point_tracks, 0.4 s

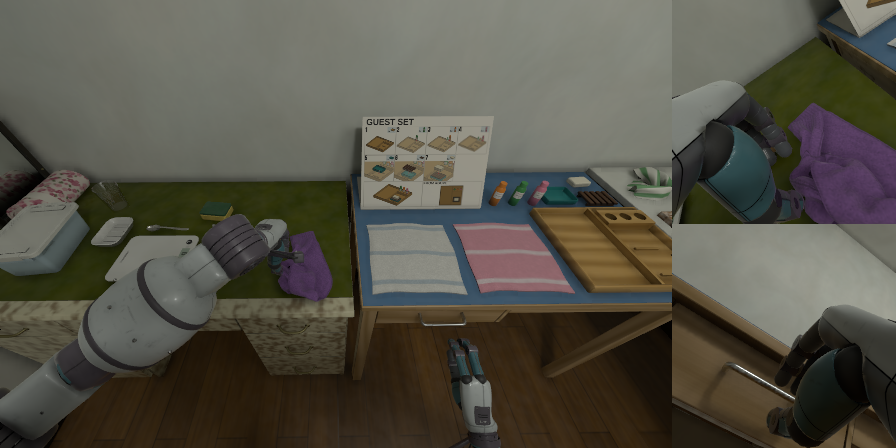R 311 335 703, -1 -53 85, 0 -85 -53, 26, tips 21 35 153, 30 81 154, 5 81 154. L -144 90 688, 0 64 77, 2 77 -64, 42, tips 21 -27 153, 30 -89 155, 6 -90 154. Base. Head 0 46. Camera 1395, 0 -70 -72
0: (473.2, 399.5, 0.601)
1: (450.8, 355.0, 0.715)
2: (454.8, 344.6, 0.691)
3: (0.021, 0.035, 0.153)
4: (0.030, 0.081, 0.154)
5: (0.005, 0.081, 0.154)
10: (270.4, 228.7, 0.596)
11: (277.8, 268.2, 0.668)
12: (280.7, 247.7, 0.708)
13: (0.021, -0.027, 0.153)
14: (0.030, -0.089, 0.155)
15: (0.006, -0.090, 0.154)
base: (0.000, 0.000, 0.000)
head: (-0.002, 0.800)

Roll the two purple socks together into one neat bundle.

3: (0.022, 0.035, 0.153)
4: (0.030, 0.082, 0.154)
5: (0.006, 0.082, 0.155)
10: (276.6, 227.0, 0.606)
11: (281.6, 265.9, 0.678)
12: (287.2, 246.7, 0.717)
13: (0.021, -0.028, 0.153)
14: (0.030, -0.088, 0.155)
15: (0.006, -0.089, 0.154)
